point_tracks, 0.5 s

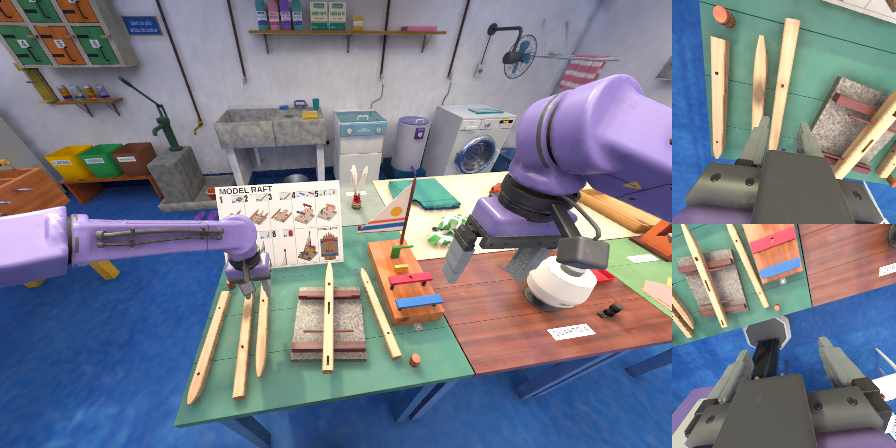R 230 73 347, 0 77 64, 100 -2 3, 94. L -209 181 602, 0 77 63, 99 -10 13, 41. Base. Head -2 39. Camera 654, 0 -77 -63
0: (524.9, 206.4, 0.271)
1: (446.9, 270.9, 0.346)
2: (518.7, 268.6, 0.349)
10: (246.2, 260.5, 0.526)
11: (268.9, 288.7, 0.606)
12: (245.6, 292.0, 0.598)
base: (0.000, 0.000, 0.000)
head: (-0.040, 0.688)

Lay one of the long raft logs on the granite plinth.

0: (524.9, 206.4, 0.271)
1: (447.0, 270.9, 0.346)
2: (518.8, 268.6, 0.349)
10: (249.9, 280.5, 0.568)
11: (270.7, 304.1, 0.649)
12: (248.9, 307.9, 0.639)
